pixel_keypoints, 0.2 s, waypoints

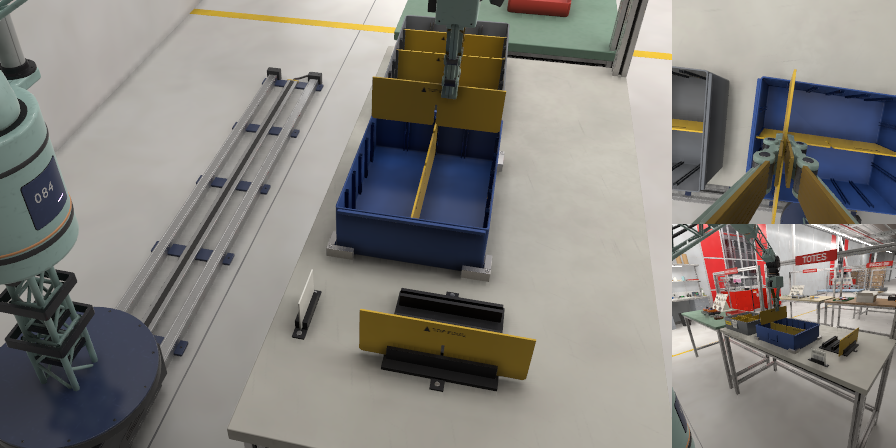R 247 -296 1510, 1 77 64, -24 62 -74, 3. Camera 985, -1 -76 -65

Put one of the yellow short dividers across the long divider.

R617226506612300504612306508
